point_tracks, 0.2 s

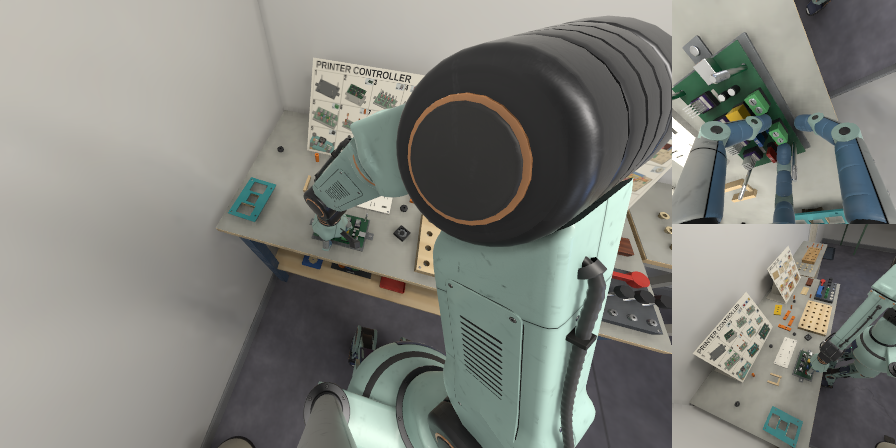R -15 36 692, 1 37 93, -96 26 -10, 34, tips 0 -25 146, 19 11 146, -24 14 146. Base. Camera 669, 0 -45 -89
0: (328.7, 219.7, 0.580)
1: (338.5, 232.5, 0.694)
2: (321.6, 237.1, 0.689)
3: (0.000, -0.025, 0.146)
4: (0.019, 0.011, 0.146)
5: (-0.024, 0.014, 0.146)
base: (0.000, 0.000, 0.000)

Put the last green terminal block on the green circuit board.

0: (328.9, 216.5, 0.565)
1: (338.9, 230.1, 0.679)
2: (321.6, 234.8, 0.674)
4: (0.021, 0.012, 0.146)
5: (-0.022, 0.013, 0.146)
